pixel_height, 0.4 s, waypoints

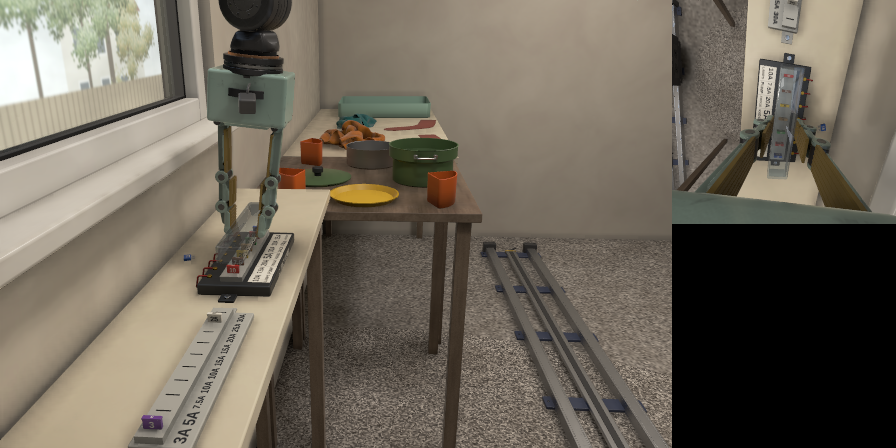R -151 294 882, -11 99 2, -99 -11 9, 41. Camera 376, 0 33 95, 100 1 0

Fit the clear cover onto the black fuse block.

R246229064498500500494
